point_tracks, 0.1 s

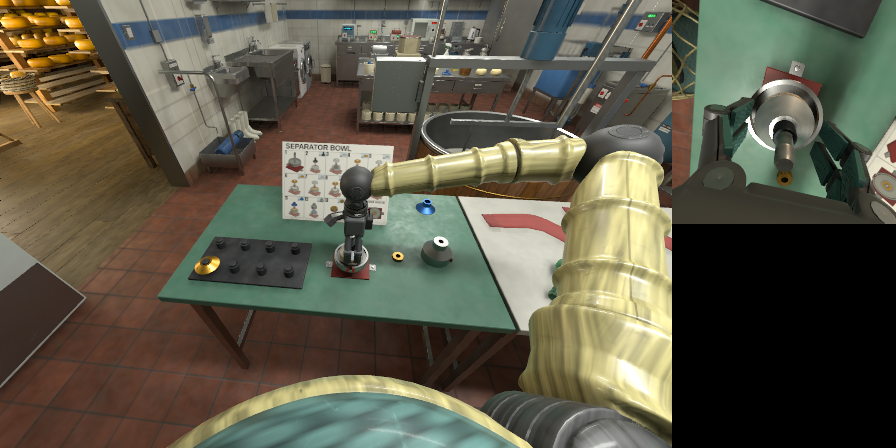R 52 73 745, 0 74 67, 9 -67 74, 84. Head -16 42. Camera 653, 0 -74 -68
0: (354.0, 217.4, 0.665)
1: (351.2, 259.7, 0.707)
2: (352.5, 234.6, 0.784)
head: (-0.281, 0.742)

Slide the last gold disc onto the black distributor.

0: (353.0, 212.4, 0.653)
1: (350.2, 255.8, 0.695)
2: (351.6, 230.7, 0.772)
